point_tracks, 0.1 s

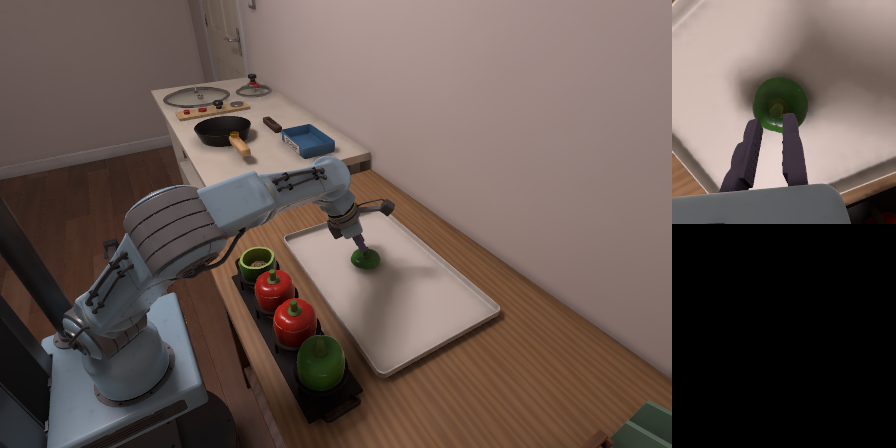R 59 49 825, 42 69 59, 14 59 -80, 22. Camera 587, 0 -81 -59
0: (339.4, 206.8, 0.755)
1: (359.0, 238.7, 0.842)
2: (362.7, 250.5, 0.808)

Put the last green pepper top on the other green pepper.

0: (341.8, 211.8, 0.762)
1: (360.9, 243.0, 0.850)
2: (364.7, 254.8, 0.816)
